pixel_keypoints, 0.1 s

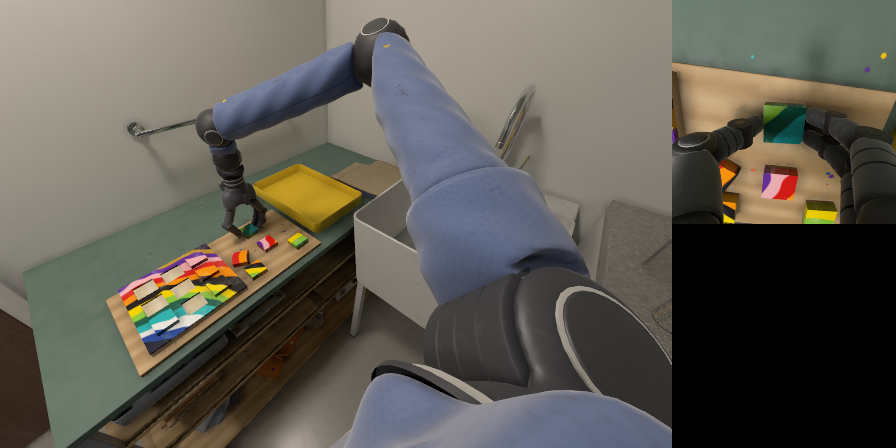R -309 13 876, 0 76 65, 62 -51 60, 49, tips 0 -36 177, 15 35 178, -15 35 178. Head -42 40. Camera 615, 0 -76 -65

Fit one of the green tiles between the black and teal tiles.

R403462500405510506418499495t500508498i500494499m500494499
